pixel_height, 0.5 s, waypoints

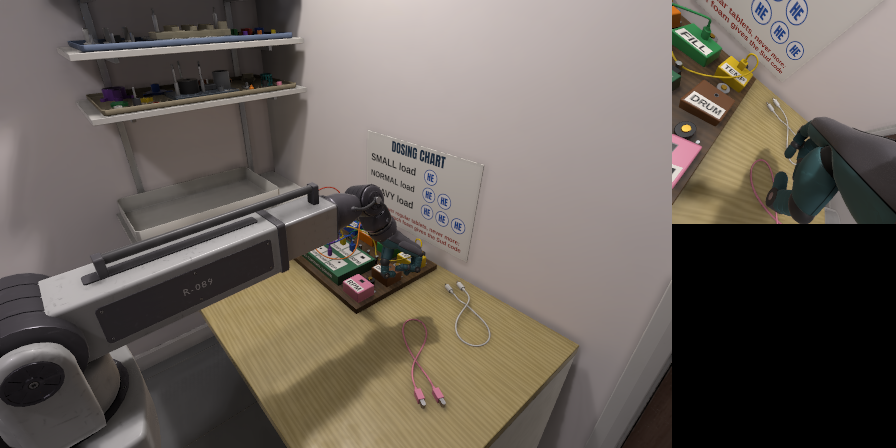R 138 558 717, -4 97 -23, 93 12 35, 7, tips 18 29 104, 18 67 105, 6 36 86, -8 32 78, -18 32 71. Base. Camera 693, -1 49 87, 100 3 0

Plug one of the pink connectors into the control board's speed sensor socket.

R417355078455511476499t501499500i500500500m500500500r500499499l500500500 B500500500
